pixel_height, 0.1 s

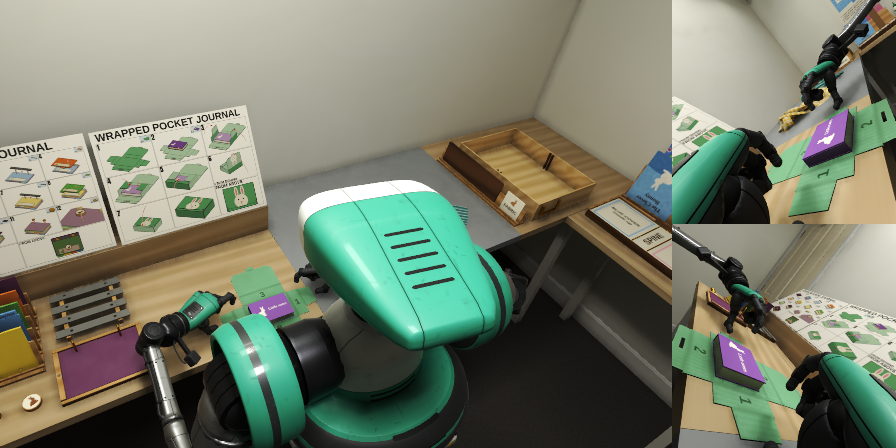R 21 1039 882, -58 81 -5, -81 -59 -5, 38, tips 16 12 117, 15 86 118, 6 44 74, -10 41 66, -21 39 60. L -191 1037 765, 34 82 47, -49 58 -65, 41, tips 15 -9 117, 15 -85 118, 6 -44 74, -10 -40 66, -22 -39 60. Base. Camera 1066, 7 67 74, 100 -10 0

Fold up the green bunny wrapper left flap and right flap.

R306287020499500501513t499487501i500500500m500500501l501500500 L223314028500500500501t499501500i500500500m500500500r499500500l501500499 B500500500
